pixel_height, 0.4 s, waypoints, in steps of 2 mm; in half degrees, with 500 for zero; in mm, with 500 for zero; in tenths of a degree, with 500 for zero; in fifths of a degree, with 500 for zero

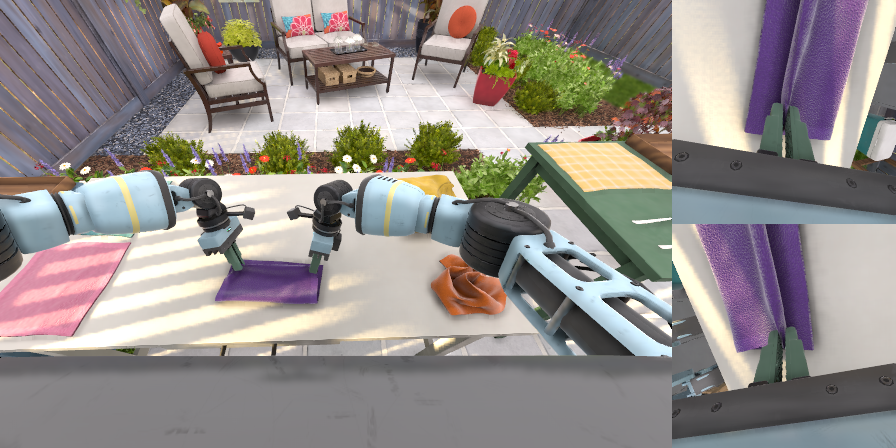R -58 547 290, -26 90 -34, 4 37 93, 6. L -263 550 299, 22 90 -38, -7 -37 -93, 6. Base. Head 0 52. Camera 1362, 0 78 62, 100 0 0

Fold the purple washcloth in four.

R313265405500500500512 L238262405500500500512 E501500
